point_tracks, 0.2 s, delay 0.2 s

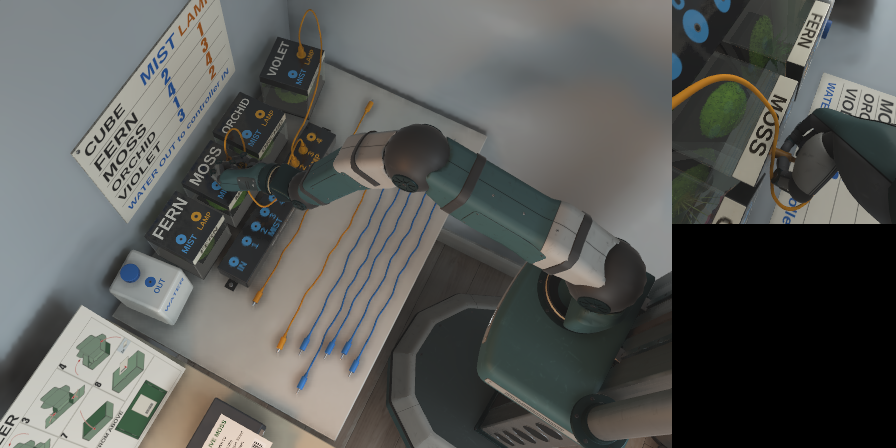R -234 -143 1361, -37 -61 70, -92 34 -19, 1, tips 16 35 106, 18 56 108, 7 45 62. Base. Camera 1361, 2 -37 -93
0: (241.7, 188.8, 1.277)
1: (231.4, 155.7, 1.363)
2: (222.3, 158.7, 1.359)
3: (0.016, 0.035, 0.106)
4: (0.018, 0.056, 0.108)
5: (0.007, 0.045, 0.062)
base: (0.000, 0.000, 0.000)

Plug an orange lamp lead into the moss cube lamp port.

0: (241.8, 187.7, 1.274)
1: (234.0, 153.9, 1.361)
2: (220.3, 158.6, 1.356)
3: (0.018, 0.027, 0.107)
4: (0.018, 0.068, 0.107)
5: (0.007, 0.044, 0.071)
base: (0.000, 0.000, 0.001)
